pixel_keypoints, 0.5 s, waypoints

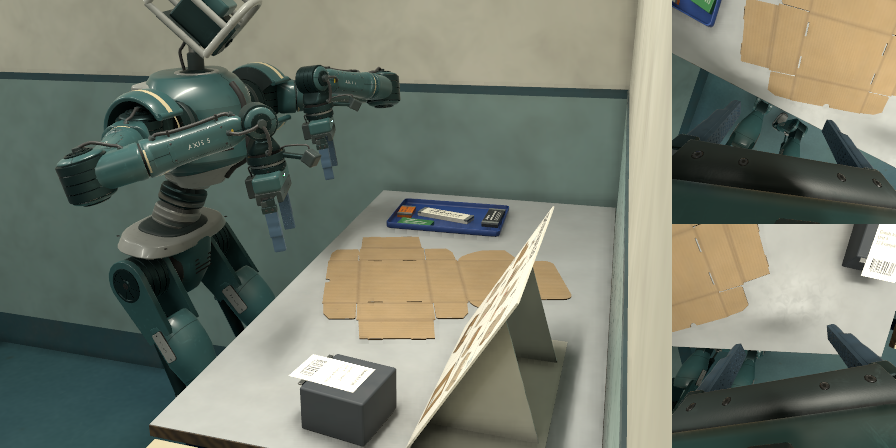R -93 16 1401, 20 93 30, -8 32 -94, 110. L -12 -132 1811, 20 93 31, -7 33 -94, 110. Base. Camera 699, -3 -94 -33

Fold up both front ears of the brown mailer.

R433418500453495500442531500 L484340500 B505549504
